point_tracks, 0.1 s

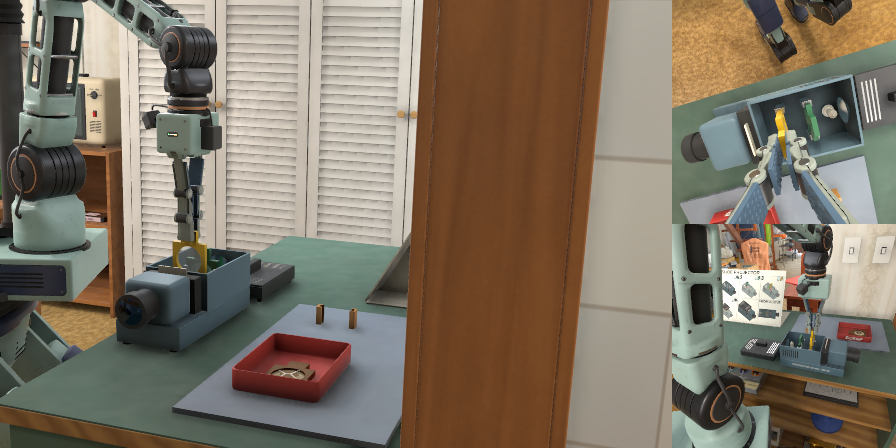R -235 6 1268, -3 98 20, 33 -18 93, 7. Camera 436, 3 -98 -21
0: (187.6, 151.6, 1.244)
1: (183.7, 228.1, 1.256)
2: (192.0, 224.9, 1.281)

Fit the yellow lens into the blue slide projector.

0: (187.5, 164.9, 1.248)
1: (184.9, 240.6, 1.263)
2: (191.1, 238.1, 1.282)
